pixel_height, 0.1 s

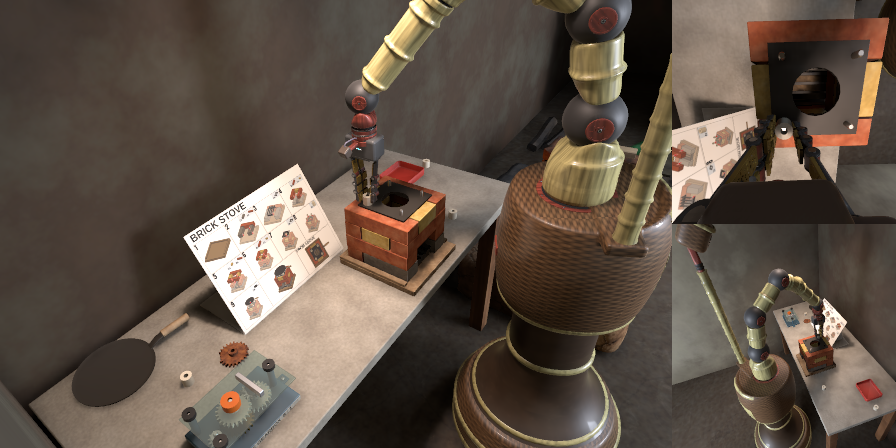R 27 712 1100, 0 100 0, 79 0 -61, 25. Base. Camera 949, -5 59 80, 100 9 0

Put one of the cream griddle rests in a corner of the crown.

R367193235500500500493 B500500500
